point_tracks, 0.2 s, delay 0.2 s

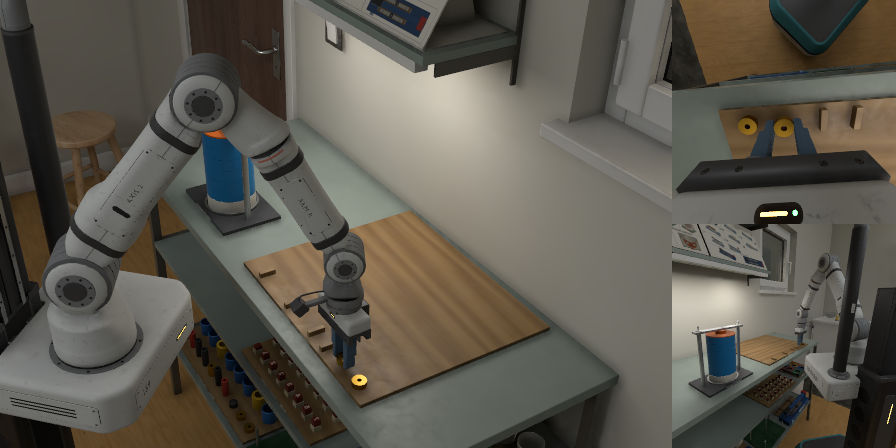R 14 243 1575, 0 84 55, -50 -47 72, 27. Base. Camera 1099, 0 -84 -54
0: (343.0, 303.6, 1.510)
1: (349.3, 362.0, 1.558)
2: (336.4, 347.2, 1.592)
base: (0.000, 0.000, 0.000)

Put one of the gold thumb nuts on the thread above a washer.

0: (343.3, 293.9, 1.498)
1: (345.9, 348.8, 1.556)
2: (340.3, 342.5, 1.571)
